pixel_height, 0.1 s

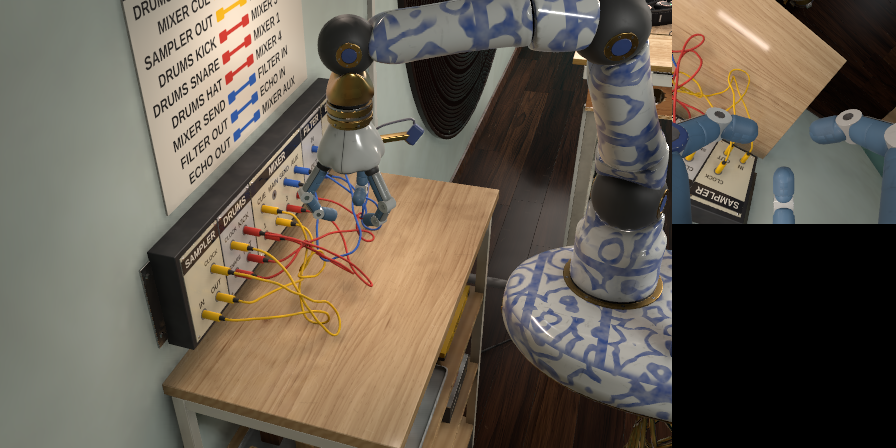R -5 579 879, -1 100 0, -28 0 -96, 45, tips 0 -31 133, 26 15 132, -26 15 132. Base. Camera 896, -3 56 83, 100 5 0

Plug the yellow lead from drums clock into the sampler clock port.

R354214320500500499499t500500500i500500500m500500500 B500500500
